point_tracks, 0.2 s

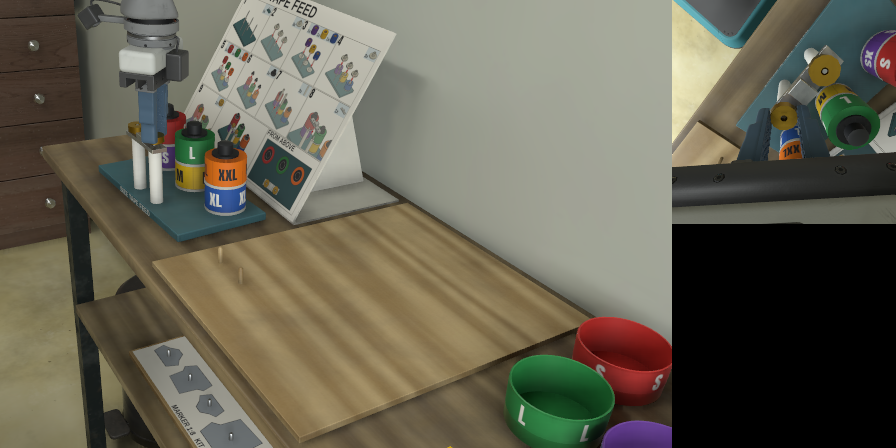R -250 -129 1052, -8 89 44, 16 -42 89, 25. Camera 1319, 7 -89 -45
0: (151.1, 42.2, 0.999)
1: (147.1, 134.4, 1.032)
2: (159.2, 124.2, 1.072)

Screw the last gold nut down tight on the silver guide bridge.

0: (151.0, 42.1, 1.000)
1: (141.4, 132.6, 1.037)
2: (165.3, 125.7, 1.068)
